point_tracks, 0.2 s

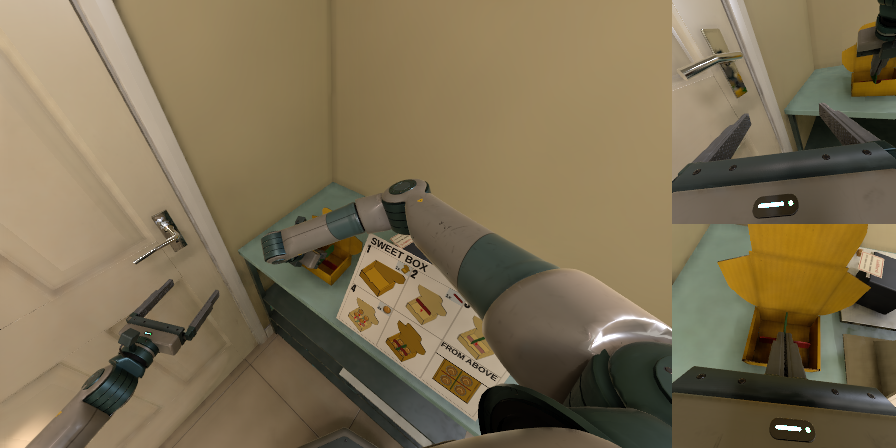R -49 106 869, 40 18 90, 79 43 -43, 2. L -409 188 707, 16 -54 83, 98 21 -5, 128. Base. Camera 756, 0 -72 -69
0: (303.4, 250.8, 0.761)
1: (318.5, 251.9, 0.874)
2: (323.4, 255.0, 0.864)
10: (159.9, 326.5, 0.608)
11: (215.9, 295.0, 0.703)
12: (166.6, 283.6, 0.711)
base: (0.000, 0.000, 0.000)

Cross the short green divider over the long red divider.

0: (303.8, 252.5, 0.766)
1: (318.9, 253.6, 0.879)
2: (323.3, 256.3, 0.870)
10: (160.0, 326.6, 0.608)
11: (216.0, 295.0, 0.703)
12: (166.6, 283.6, 0.711)
